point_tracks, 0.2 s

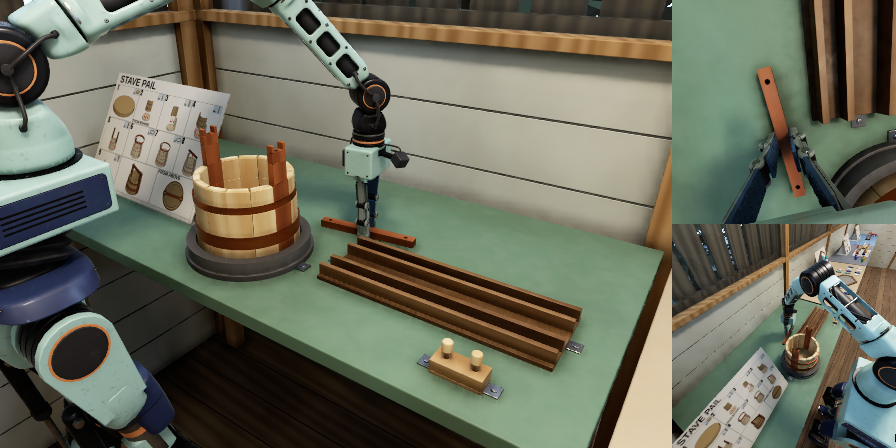R 65 2 1151, 1 90 45, -48 39 -78, 19. Base. Camera 545, -1 -89 -45
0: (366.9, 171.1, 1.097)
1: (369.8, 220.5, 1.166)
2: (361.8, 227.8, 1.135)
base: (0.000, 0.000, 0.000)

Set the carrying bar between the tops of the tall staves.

0: (366.4, 166.6, 1.092)
1: (367.5, 218.3, 1.153)
2: (363.4, 222.0, 1.137)
